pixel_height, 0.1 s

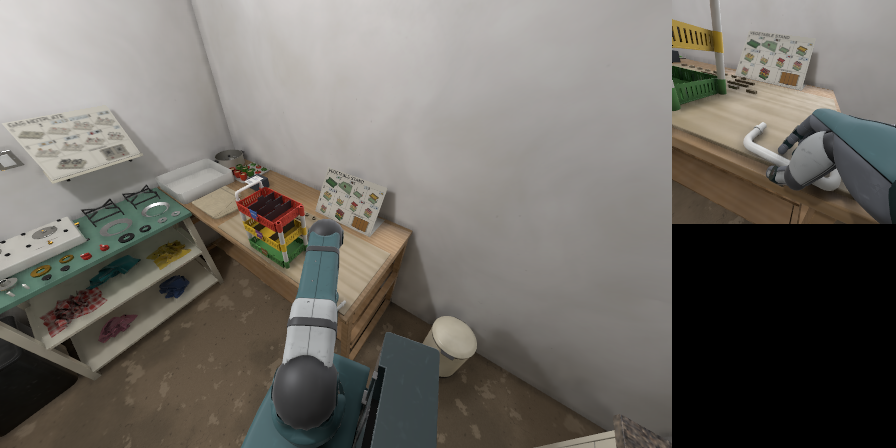R -54 936 565, -38 82 43, 60 -14 79, 13, tips 15 27 124, 15 66 125, 6 44 74. Base. Head -69 41. Camera 958, 0 66 76, 100 0 0

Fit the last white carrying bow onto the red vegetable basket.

R324299020502500499501t500500500i500501500m500500500 B500500500
